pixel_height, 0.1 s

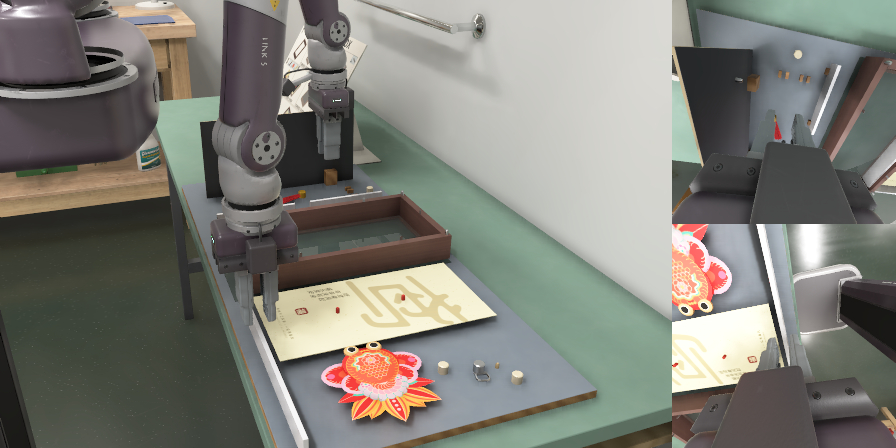R -97 454 690, -1 100 0, -94 -1 -33, 18. L -13 415 1180, 1 100 0, 33 0 -94, 26. Base. Camera 524, 0 44 90, 100 0 0

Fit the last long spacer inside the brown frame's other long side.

R260328048499500499500 L328149109 B500500500
